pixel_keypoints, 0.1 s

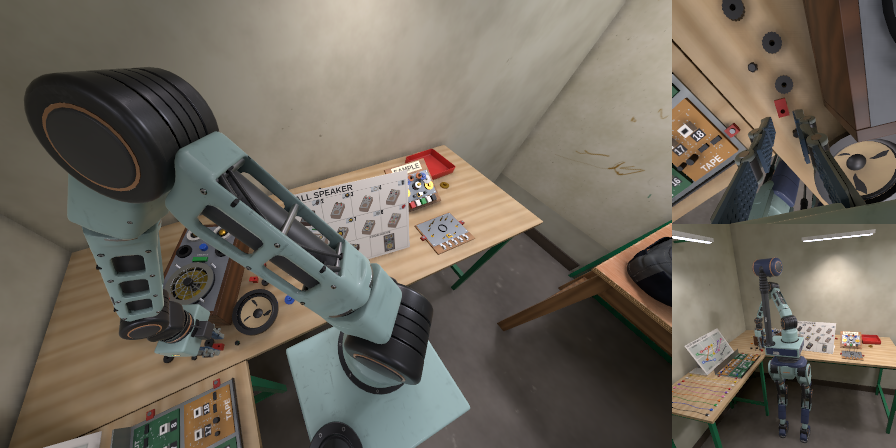R -333 328 614, 0 61 79, -3 -79 61, 28. Base. Head -24 52. Camera 1549, 0 -61 -79

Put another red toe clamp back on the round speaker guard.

R359663512377692510382663510 B500500500 E500500
